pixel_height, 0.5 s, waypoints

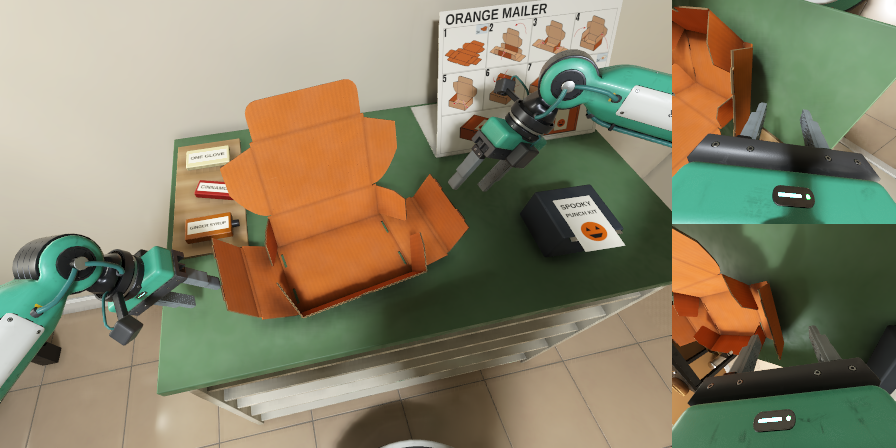R 244 489 422, -40 90 -15, 85 43 30, 71. L -232 551 237, 49 85 19, -79 52 -32, 50. Base. Camera 612, -1 83 56, 100 1 0

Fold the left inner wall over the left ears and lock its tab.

R451176164485578477519 L199291061500500500500 B500500500
